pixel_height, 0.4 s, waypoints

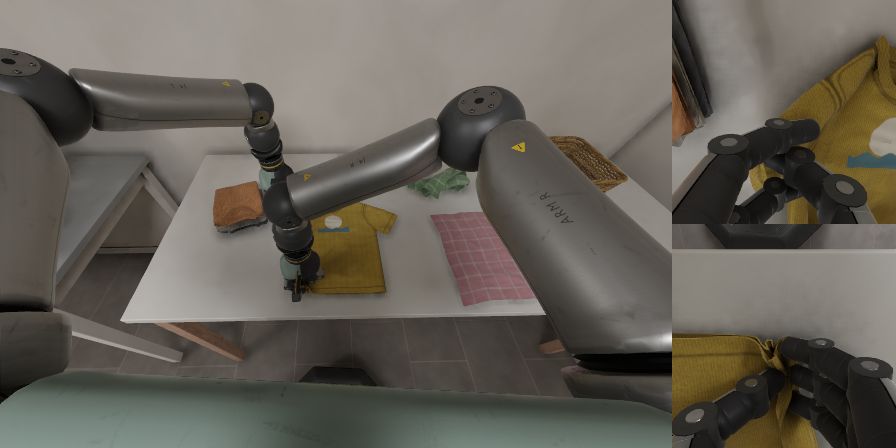R -83 591 264, -1 100 0, -100 -1 -10, 0, tips 0 -8 142, 23 7 145, 0 10 146, -23 7 145. L -150 526 486, 7 100 1, 99 -7 9, 0, tips 0 -7 142, 23 14 138, 0 -19 152, -23 15 139. Base. Camera 612, 0 79 61, 100 0 0

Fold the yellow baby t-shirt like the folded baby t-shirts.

R303275052499500506500t500503499i500499500m500495498r500499500 L285203086t500481483i500500500m500536484r500500500 B500500500
